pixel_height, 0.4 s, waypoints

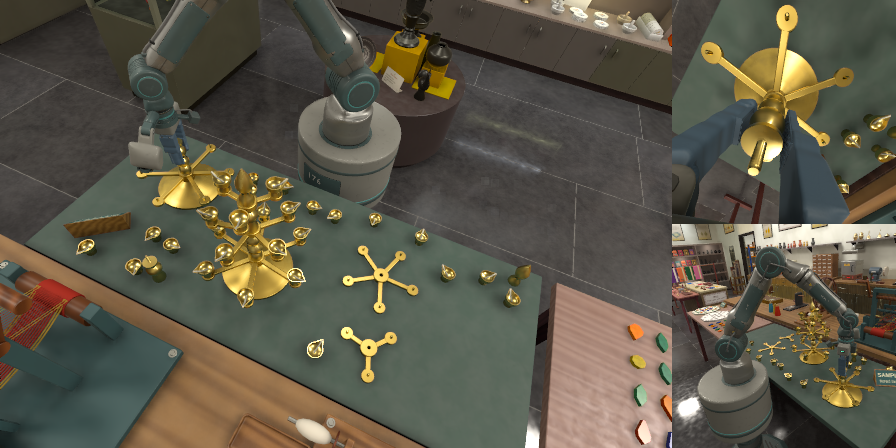R -373 743 736, 1 100 1, -1 1 -100, 34. Base. Camera 878, 7 81 59, 100 -9 0

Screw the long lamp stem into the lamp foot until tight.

R172155135499612500490 B500500500
